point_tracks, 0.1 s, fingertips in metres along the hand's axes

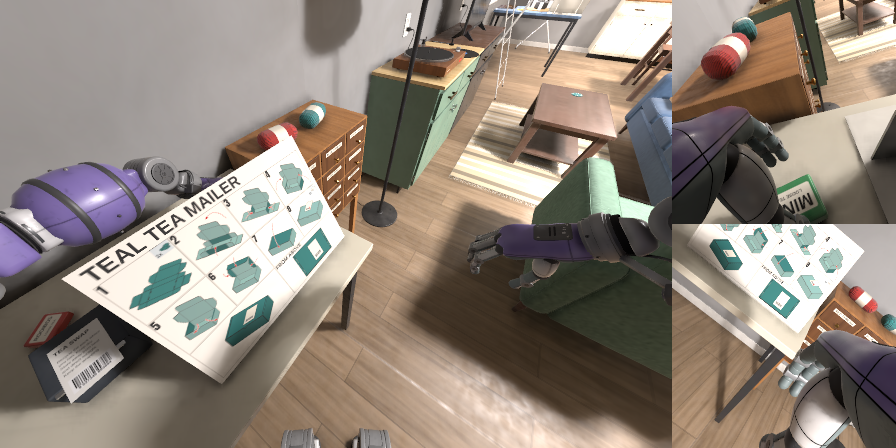R 295 93 414, 0 64 76, -87 -38 32, 50, tips 15 14 124, 21 79 125, 4 79 125, -12 80 122. L -277 -40 639, 22 68 70, -30 73 -61, 61, tips 15 -10 124, 21 -85 125, 4 -87 125, -12 -88 122. Base. Head 0 50. Camera 519, 0 -64 -77
0: (540.5, 233.9, 0.322)
1: (516.3, 282.2, 0.403)
2: (474.6, 265.0, 0.425)
3 thumb: (0.015, 0.014, 0.124)
4 index: (0.021, 0.079, 0.125)
5 middle: (0.004, 0.079, 0.125)
6 ring: (-0.012, 0.080, 0.122)
10: (212.6, 174.1, 0.555)
11: (229.3, 219.4, 0.614)
12: (245.6, 199.7, 0.664)
13 thumb: (0.015, -0.010, 0.124)
14 index: (0.021, -0.085, 0.125)
15 middle: (0.004, -0.087, 0.125)
16 ring: (-0.012, -0.088, 0.122)
base: (0.000, 0.000, 0.000)
head: (-0.001, 0.872)

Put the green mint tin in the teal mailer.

0: (540.5, 233.9, 0.322)
1: (516.4, 282.2, 0.403)
2: (474.5, 264.9, 0.425)
5 middle: (0.004, 0.080, 0.125)
10: (216.8, 181.8, 0.575)
11: (233.1, 224.3, 0.636)
12: (247.7, 205.9, 0.682)
13 thumb: (0.015, -0.014, 0.124)
14 index: (0.021, -0.082, 0.125)
15 middle: (0.004, -0.085, 0.125)
16 ring: (-0.012, -0.084, 0.122)
